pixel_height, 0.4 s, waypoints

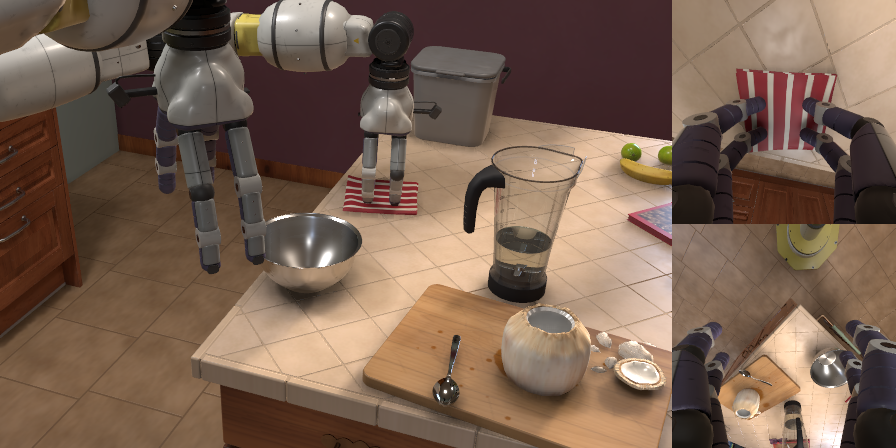R -164 525 987, 0 100 0, -40 0 92, 202, tips 29 -117 235, 29 116 235, -29 116 235, -29 -116 235. L 120 789 1620, 0 100 0, -7 0 -100, 60, tips 29 42 235, 29 -43 235, -29 -43 235, -29 42 234. Camera 816, 1 48 88, 100 -2 0

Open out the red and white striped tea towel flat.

R207210291 L387172026500500500502t500500500i500499500m500500500r500500500
